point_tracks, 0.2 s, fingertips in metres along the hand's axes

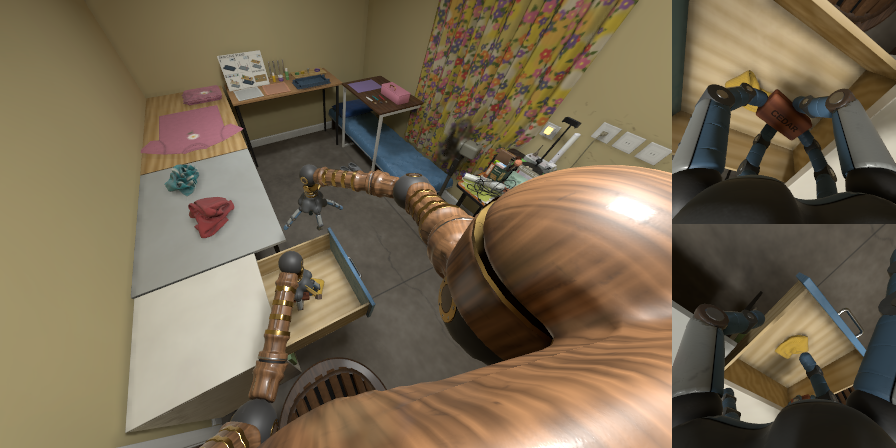R -106 -21 1115, 0 62 79, 44 71 -55, 80, tips 0 -50 179, 146 0 157, 0 50 179, -146 0 157. L -153 307 970, -1 62 78, 17 77 -61, 38, tips 0 30 178, 43 -1 178, 0 -27 177, -44 -1 178. Base. Camera 1753, 0 -62 -79
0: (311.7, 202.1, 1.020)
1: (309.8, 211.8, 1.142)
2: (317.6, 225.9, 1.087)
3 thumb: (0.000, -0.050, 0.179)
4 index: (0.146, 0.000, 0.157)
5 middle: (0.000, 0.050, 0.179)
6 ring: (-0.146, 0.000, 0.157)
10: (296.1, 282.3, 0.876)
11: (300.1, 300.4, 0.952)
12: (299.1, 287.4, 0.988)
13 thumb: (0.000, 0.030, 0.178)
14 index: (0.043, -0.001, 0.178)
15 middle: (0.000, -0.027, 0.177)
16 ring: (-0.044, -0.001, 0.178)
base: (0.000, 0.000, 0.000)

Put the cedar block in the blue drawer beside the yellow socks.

0: (311.6, 202.1, 1.020)
1: (309.8, 211.8, 1.143)
2: (317.6, 225.9, 1.087)
3 thumb: (0.000, -0.051, 0.178)
5 middle: (0.000, 0.051, 0.179)
10: (301.0, 285.9, 0.919)
11: (304.5, 301.1, 1.000)
12: (303.6, 291.9, 1.026)
13 thumb: (0.000, 0.003, 0.162)
14 index: (0.004, -0.001, 0.158)
15 middle: (0.000, 0.009, 0.154)
16 ring: (-0.004, 0.000, 0.158)
